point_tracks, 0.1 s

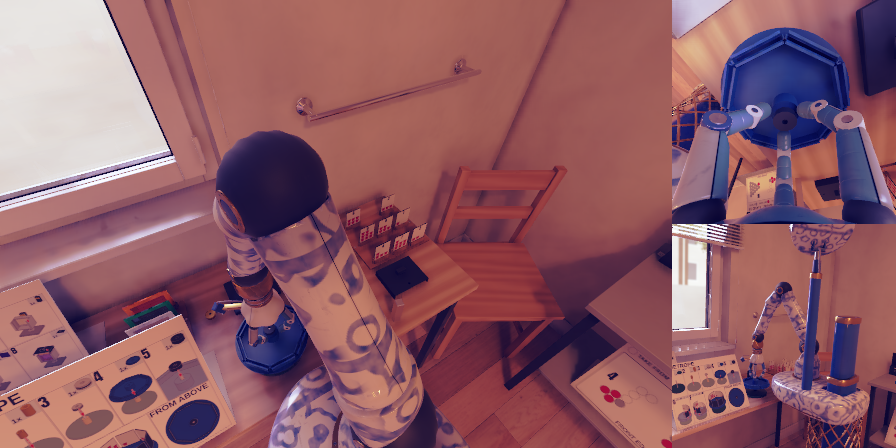R -158 251 744, 0 70 72, 41 -66 63, 35, tips 0 -25 146, 23 13 146, -22 13 147. Base. Head -29 46. Camera 1549, 0 -69 -72
0: (260.3, 302.0, 0.658)
1: (262.6, 337.9, 0.727)
2: (275.3, 317.8, 0.762)
3: (0.000, -0.025, 0.146)
4: (0.023, 0.013, 0.146)
5: (-0.022, 0.013, 0.147)
base: (0.000, 0.000, 0.000)
head: (-0.509, 0.803)

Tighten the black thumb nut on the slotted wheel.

0: (260.2, 302.0, 0.658)
1: (267.7, 338.9, 0.725)
2: (270.4, 316.8, 0.764)
4: (0.022, 0.013, 0.146)
5: (-0.023, 0.013, 0.147)
